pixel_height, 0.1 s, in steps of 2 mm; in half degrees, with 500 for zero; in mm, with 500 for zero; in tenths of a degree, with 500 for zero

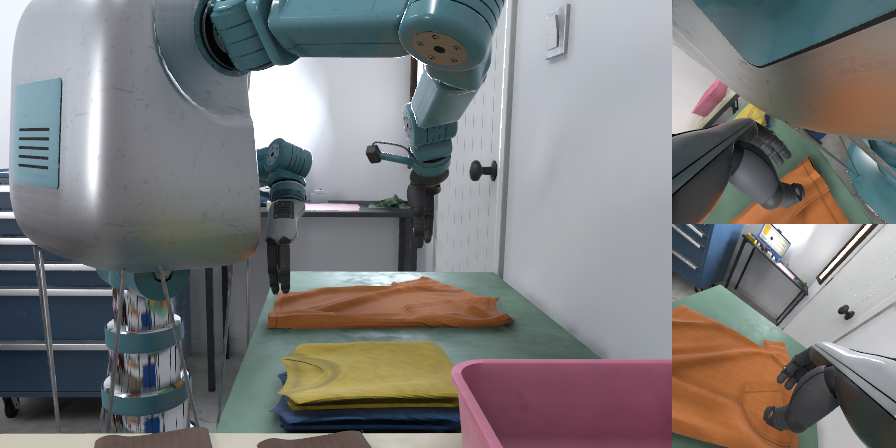R 148 167 969, 0 100 0, 22 0 98, 37, tips 15 21 124, 21 72 125, 4 74 125. L -95 240 946, 0 100 7, -6 -7 100, 38, tips 15 -20 124, 21 -74 126, 4 -74 125. Base. Camera 1097, 0 15 99, 100 -1 0

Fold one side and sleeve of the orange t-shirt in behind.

R412242460500502500499t500501500i500499500m500500500 L280275429498500500502t500501500i500499500m500500500 B500500500
